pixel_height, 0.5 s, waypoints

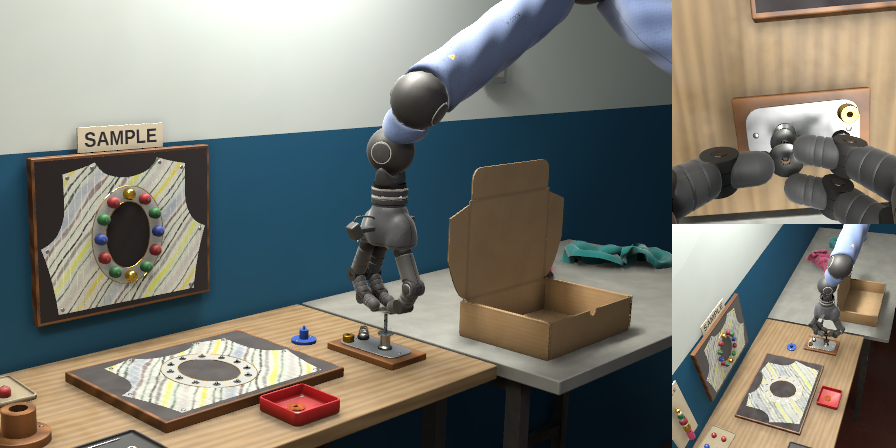R 92 444 1552, 0 100 0, -59 0 81, 9, tips 0 -18 159, 15 15 160, -15 11 160. Camera 526, 0 19 98, 100 -2 0

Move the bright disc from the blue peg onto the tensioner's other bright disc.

R386313075500500500491t500502499i500498499m500498498
